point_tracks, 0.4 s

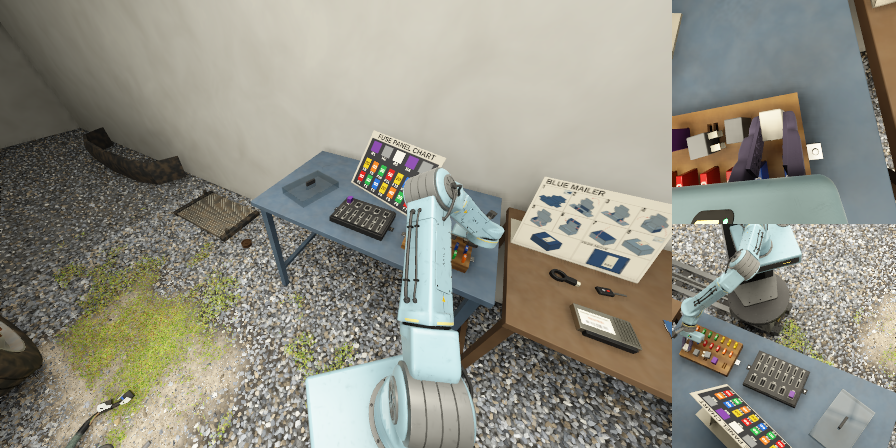R 537 52 888, 35 12 93, 86 34 -37, 20. Base. Head -12 43. Camera 713, 0 -73 -68
0: (477.9, 233.9, 0.777)
1: (464.9, 234.3, 0.896)
2: (476.0, 238.0, 0.881)
base: (0.000, 0.000, 0.000)
head: (-0.201, 0.749)

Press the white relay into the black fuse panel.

0: (469.6, 222.3, 0.767)
1: (460.4, 225.1, 0.882)
2: (465.8, 226.9, 0.874)
head: (-0.198, 0.749)
